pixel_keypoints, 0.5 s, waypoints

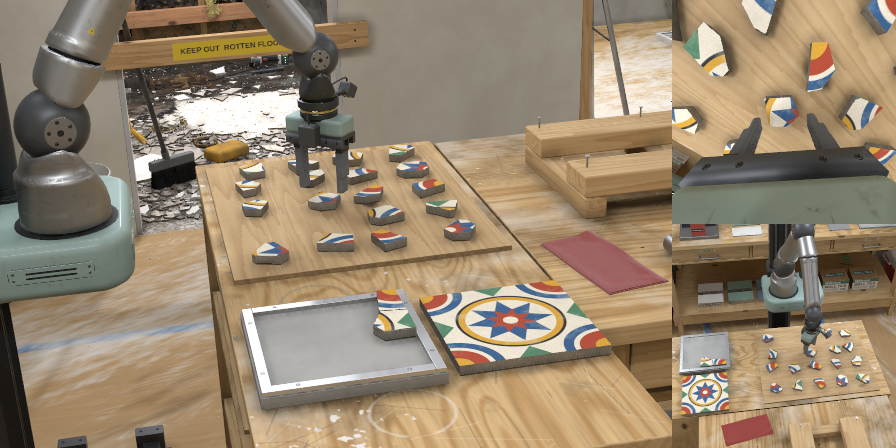R -22 -72 1933, 5 93 38, 86 15 -49, 65. Base. Camera 723, -5 -92 -38

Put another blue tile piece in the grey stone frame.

R483360507467454507507465506 B500500500
